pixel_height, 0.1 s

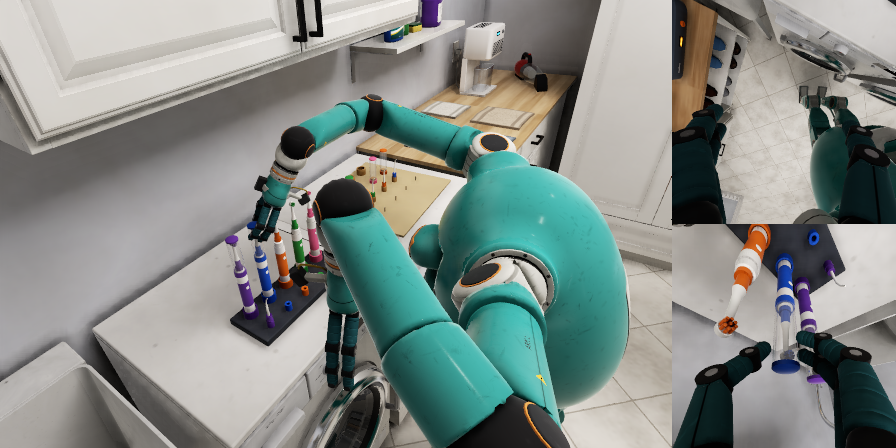R -228 532 794, -52 85 -11, 24 2 -97, 28, tips 0 -23 146, 12 21 147, -12 22 147. L -11 495 424, 0 100 -1, 27 1 96, 126, tips 0 75 145, 12 -74 147, -12 -74 147. Base. Camera 772, -4 55 83, 100 7 0

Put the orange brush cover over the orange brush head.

R255227246500500500512t500494500i500507500m500506500 L352337277 B500500500
